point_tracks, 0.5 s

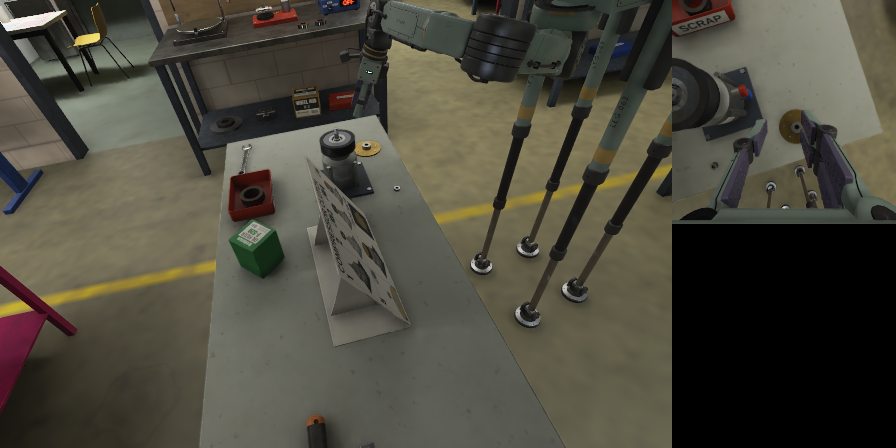R 66 -338 1022, -21 66 72, 14 -71 69, 43. Base. Camera 638, -11 -71 -69
0: (369.5, 64.9, 0.935)
1: (356.7, 111.0, 1.000)
2: (358.7, 100.6, 1.044)
base: (0.000, 0.000, 0.000)

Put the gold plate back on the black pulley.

0: (381.8, 97.7, 1.024)
1: (362.1, 135.0, 1.090)
2: (365.9, 124.7, 1.132)
